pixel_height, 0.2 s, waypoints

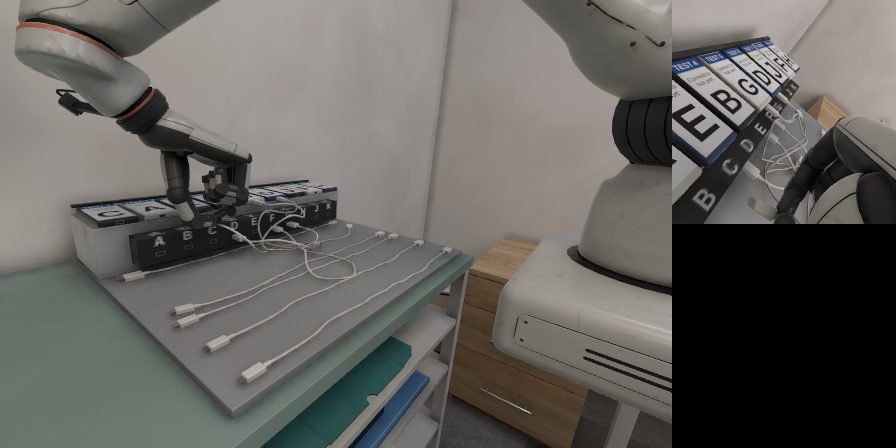R -194 160 524, 11 99 8, 58 -13 81, 0, tips 23 58 155, 26 75 157, 9 64 89, -14 61 80, -31 59 72. Base. Camera 254, 1 27 96, 100 -5 0

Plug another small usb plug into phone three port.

R217222098499516499500t505519489i504483489m500500500r500500499l501500500 B500501500
